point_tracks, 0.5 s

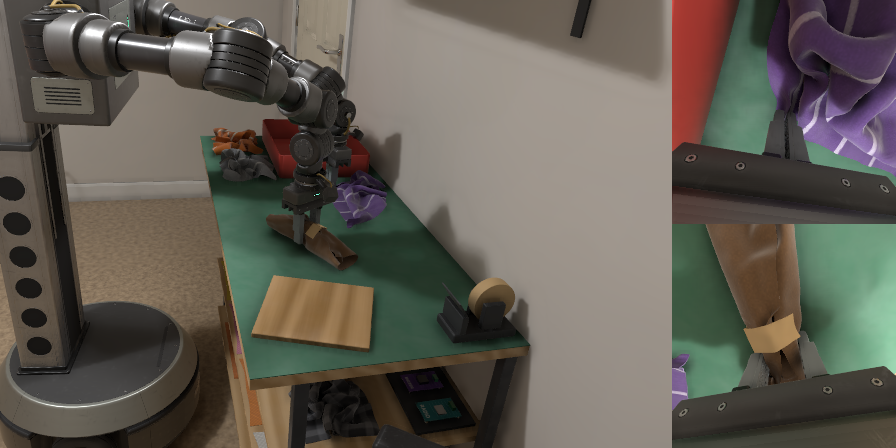R -67 24 1263, -9 89 44, -69 27 -67, 33. L -14 -105 1557, -9 89 45, 48 43 -77, 2. Base. Camera 608, 8 -89 -44
0: (308.3, 183.9, 1.210)
1: (313.4, 230.6, 1.281)
2: (295.9, 237.4, 1.245)
10: (333.5, 142.4, 1.503)
11: (331.6, 186.0, 1.548)
12: (327.8, 182.9, 1.565)
base: (0.000, 0.000, 0.000)

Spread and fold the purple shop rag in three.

0: (310.1, 186.2, 1.200)
1: (311.8, 232.1, 1.274)
2: (300.9, 241.1, 1.232)
10: (333.3, 143.3, 1.503)
11: (331.2, 186.7, 1.549)
12: (327.8, 184.0, 1.564)
